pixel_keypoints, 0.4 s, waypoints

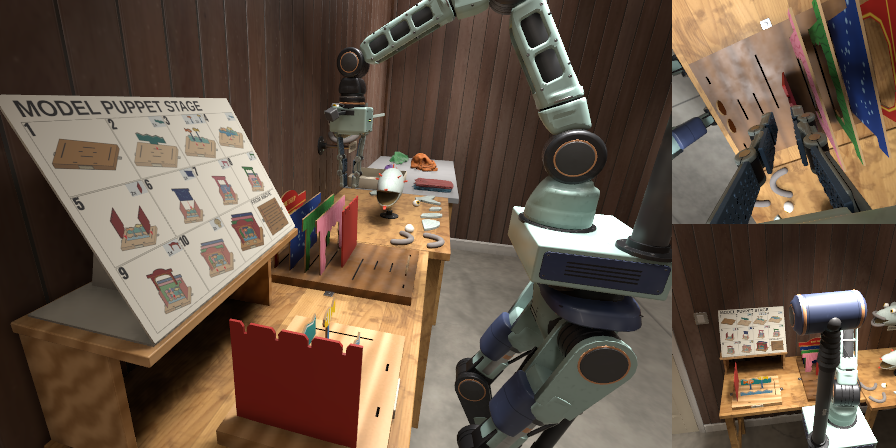R 35 -117 948, -2 95 33, -92 -15 36, 20. Base. Camera 448, 3 -94 -33

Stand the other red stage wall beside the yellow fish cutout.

R516382577521446576507444571
